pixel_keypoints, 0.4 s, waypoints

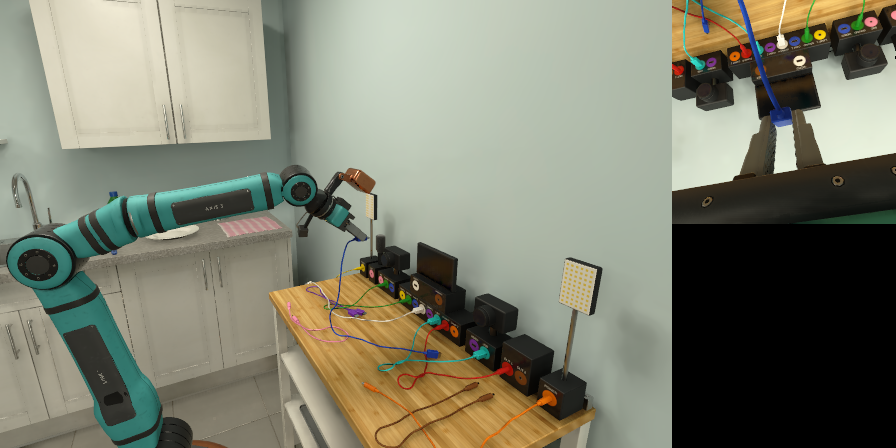R 62 29 995, 69 54 48, -42 -23 88, 18. Camera 1482, -3 -96 -27

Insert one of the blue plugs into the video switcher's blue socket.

R520536602549569602544565592
